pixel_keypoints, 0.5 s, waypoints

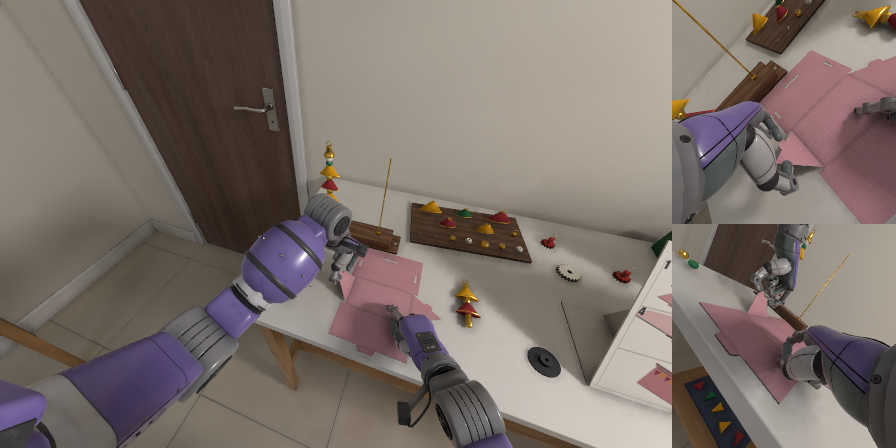R 147 255 572, -5 42 91, -12 -90 41, 0, tips 33 78 94, 29 110 121, 6 40 64, -10 37 59. L 16 129 631, -18 87 46, -51 31 -80, 22, tips 17 -21 107, 17 -71 108, 6 -45 63, -10 -43 56. Base. Camera 566, 0 -72 -69

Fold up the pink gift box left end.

R582665508564676504562661504t500500501i499488504m500500500r500500500 L506520486498586506509568507t500501500i500498500m500500501r500501500 B500500500
